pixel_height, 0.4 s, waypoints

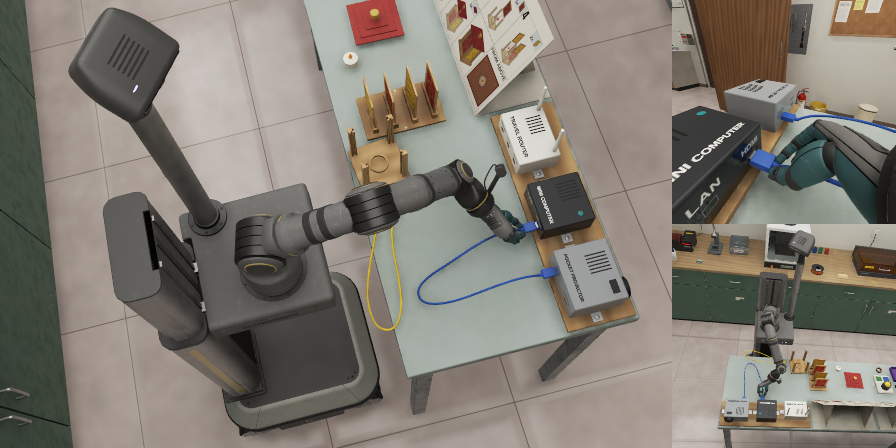R 287 1666 618, 63 76 15, 24 0 -97, 0, tips 12 30 104, 13 49 105, 5 37 62. Base. Camera 1705, -7 93 36, 100 8 0

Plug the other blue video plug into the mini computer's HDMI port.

R522226043500500500499t501506499i501495499m500500499
